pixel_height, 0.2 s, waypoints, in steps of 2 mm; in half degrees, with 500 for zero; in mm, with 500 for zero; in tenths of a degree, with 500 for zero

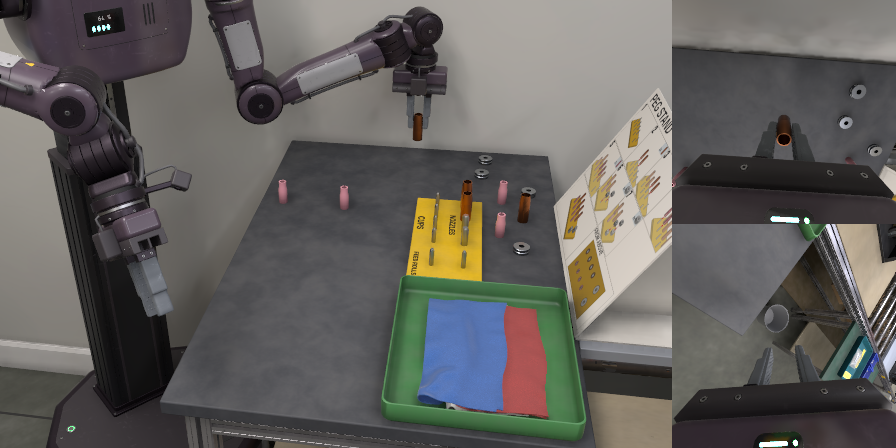R -234 601 812, 33 85 -42, 52 -53 -67, 31. L 173 664 1553, 1 100 0, 98 0 -18, 20. Base. Camera 1604, 0 51 86, 100 1 0

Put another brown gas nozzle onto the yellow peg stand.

R157304502500500500500 L418121471500500500496
